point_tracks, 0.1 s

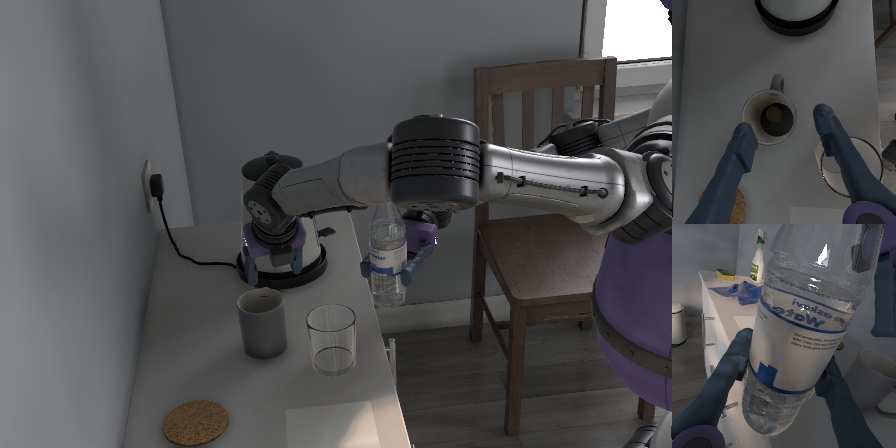R 84 76 1366, -44 52 -73, -89 -16 42, 55. L -100 70 1339, -8 52 85, 94 -24 23, 57. Camera 846, -6 -88 -46
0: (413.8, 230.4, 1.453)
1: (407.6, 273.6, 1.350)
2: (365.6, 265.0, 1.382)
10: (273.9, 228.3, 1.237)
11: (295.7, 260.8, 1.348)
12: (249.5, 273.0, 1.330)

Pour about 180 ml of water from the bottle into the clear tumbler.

0: (413.9, 229.9, 1.453)
1: (406.3, 272.9, 1.351)
2: (366.9, 264.8, 1.380)
10: (284.2, 228.4, 1.200)
11: (328.1, 250.3, 1.313)
12: (255.0, 266.2, 1.307)
